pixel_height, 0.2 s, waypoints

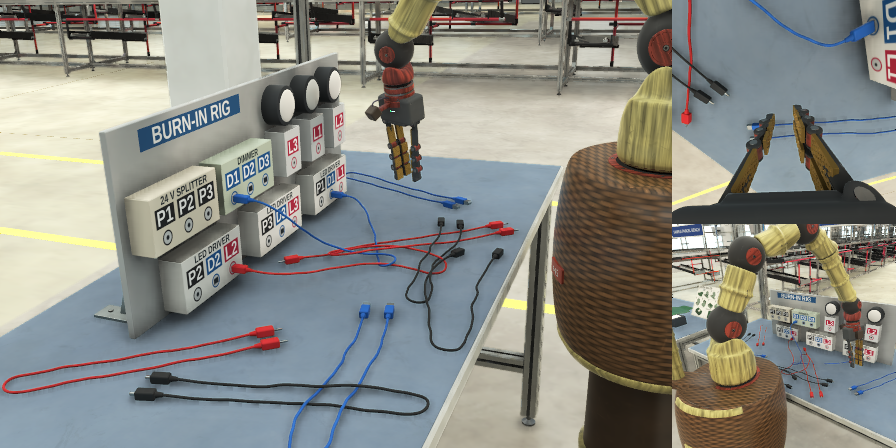R 147 468 1600, 12 98 14, -66 -2 75, 30. Camera 558, -1 35 94, 100 4 0

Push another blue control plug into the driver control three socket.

R418169090499536500500
